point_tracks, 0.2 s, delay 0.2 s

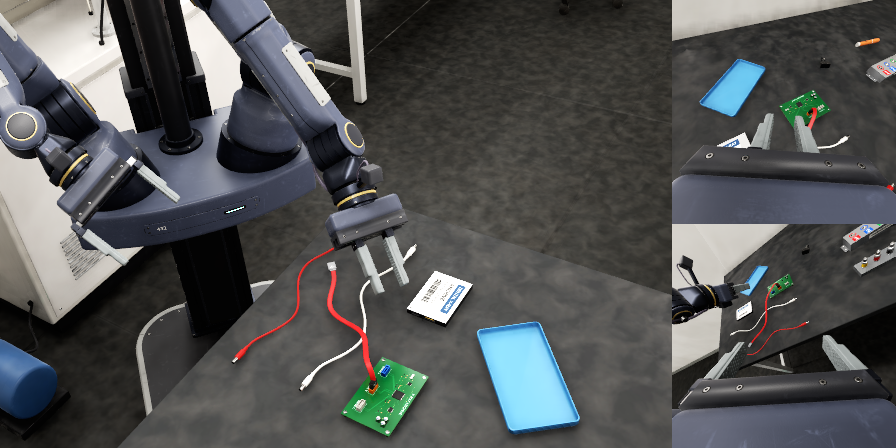R -285 4 1186, 78 62 11, -59 77 -23, 110. L 79 85 1168, 36 92 -17, -91 31 -26, 30. Camera 1745, -8 -76 -64
0: (80.9, 175.6, 1.174)
1: (173.1, 192.7, 1.201)
2: (117.3, 259.7, 1.172)
10: (359.1, 206.7, 1.189)
11: (373.6, 286.3, 1.162)
12: (403.6, 275.3, 1.174)

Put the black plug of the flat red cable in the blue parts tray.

0: (80.5, 176.0, 1.173)
1: (172.7, 192.9, 1.201)
2: (117.0, 260.1, 1.171)
10: (334.7, 264.9, 1.151)
11: (353.7, 347.7, 1.123)
12: (384.0, 334.1, 1.138)
